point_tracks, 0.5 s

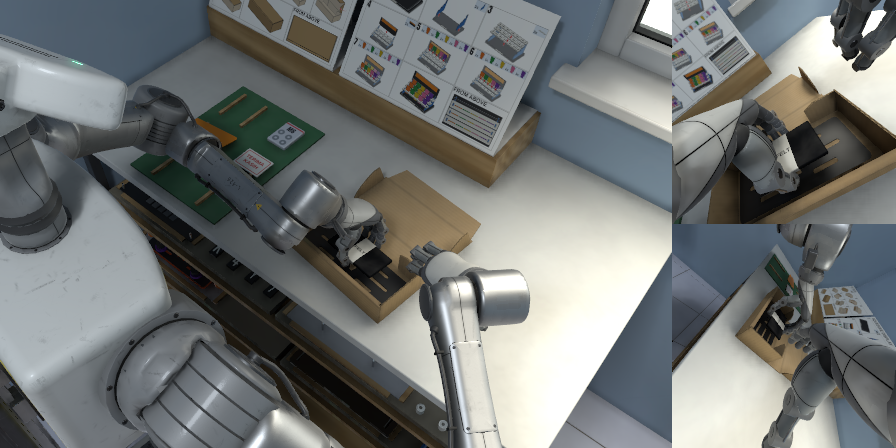R 190 126 1141, 23 42 88, -60 -65 46, 104, tips 7 -26 126, 25 129 124, 7 129 125, -12 129 121. L 48 53 1291, 0 69 72, -73 49 -47, 60, tips 12 -13 134, 26 -89 135, 7 -89 135, -11 -90 131. Base. Camera 1854, 1 -64 -77
0: (439.1, 271.9, 1.035)
1: (470.4, 322.2, 1.112)
2: (421.4, 271.9, 1.169)
3: (0.007, -0.026, 0.126)
4: (0.025, 0.129, 0.124)
5: (0.007, 0.129, 0.125)
6: (-0.012, 0.129, 0.121)
10: (361.4, 206.3, 1.204)
11: (344.9, 260.9, 1.272)
12: (374.0, 239.9, 1.310)
13: (0.012, -0.013, 0.134)
14: (0.026, -0.089, 0.135)
15: (0.007, -0.089, 0.135)
16: (-0.011, -0.090, 0.131)
base: (0.000, 0.000, 0.000)

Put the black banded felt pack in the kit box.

0: (438.9, 271.7, 1.035)
1: (470.2, 322.1, 1.112)
2: (421.2, 271.8, 1.169)
3: (0.007, -0.027, 0.125)
5: (0.007, 0.129, 0.124)
10: (360.3, 213.0, 1.220)
11: (343.9, 267.0, 1.287)
12: (373.7, 245.2, 1.326)
13: (0.012, -0.012, 0.134)
15: (0.007, -0.091, 0.135)
